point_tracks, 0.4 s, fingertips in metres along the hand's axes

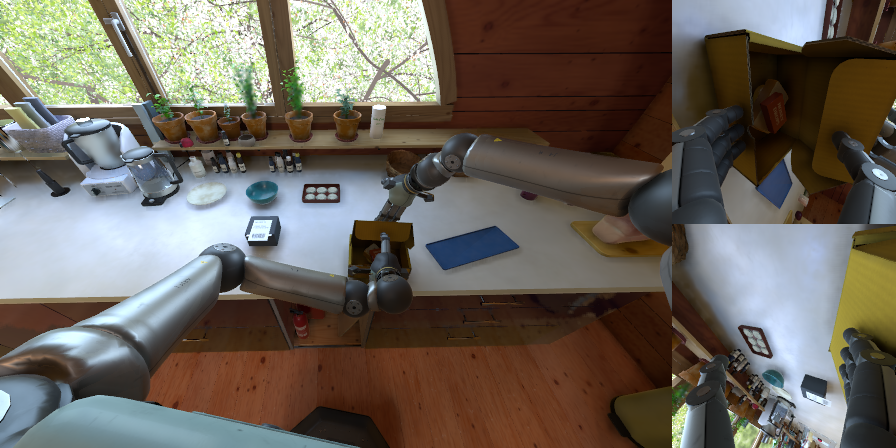R 153 -70 744, -31 23 92, -12 95 -28, 126, tips 0 -76 145, 23 74 147, 0 73 147, -23 74 146. L 138 100 697, 9 -18 98, 7 -98 -19, 102, tips 0 65 143, 23 -54 147, 0 -54 147, -23 -53 147. Base. Head 9 45. Camera 666, 0 -71 -71
0: (404.3, 187.6, 0.633)
1: (383.8, 181.1, 0.764)
2: (380.9, 222.9, 0.723)
3 thumb: (0.000, -0.076, 0.145)
4 index: (0.023, 0.074, 0.147)
5 middle: (0.000, 0.073, 0.147)
6 ring: (-0.023, 0.074, 0.146)
10: (385.2, 271.3, 0.579)
11: (382.5, 236.4, 0.685)
12: (378.4, 274.7, 0.708)
13 thumb: (0.000, 0.065, 0.143)
14 index: (0.023, -0.054, 0.147)
15 middle: (0.000, -0.054, 0.147)
16 ring: (-0.023, -0.053, 0.147)
base: (0.000, 0.000, 0.000)
head: (0.158, 0.782)

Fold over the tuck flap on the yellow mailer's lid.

0: (403.7, 189.6, 0.634)
1: (381.1, 183.2, 0.764)
2: (380.7, 225.3, 0.722)
3 thumb: (0.000, -0.076, 0.144)
4 index: (0.023, 0.082, 0.143)
5 middle: (0.000, 0.074, 0.147)
10: (384.5, 272.7, 0.581)
11: (381.8, 239.2, 0.686)
12: (378.0, 272.3, 0.709)
13 thumb: (0.000, 0.052, 0.146)
14 index: (0.023, -0.051, 0.147)
15 middle: (0.000, -0.052, 0.147)
16 ring: (-0.023, -0.050, 0.147)
